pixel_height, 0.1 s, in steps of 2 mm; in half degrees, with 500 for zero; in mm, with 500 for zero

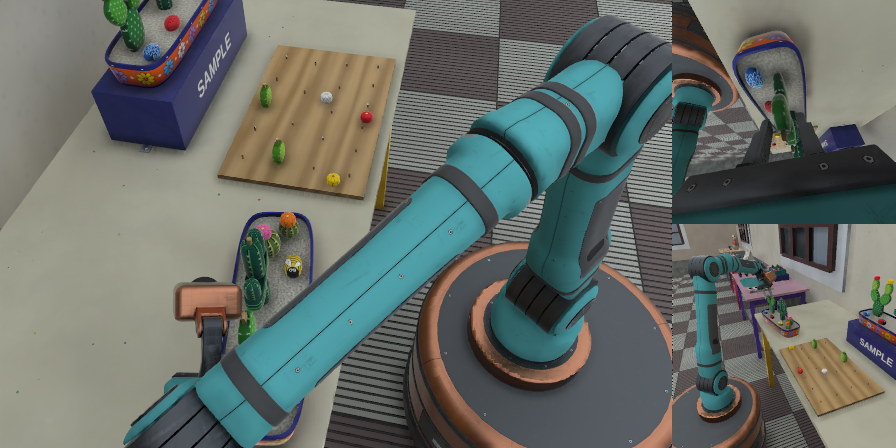R -122 658 284, 1 79 61, -100 0 2, 34. Camera 1583, 0 78 62, 100 0 0

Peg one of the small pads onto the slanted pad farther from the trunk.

R233354486499501500500
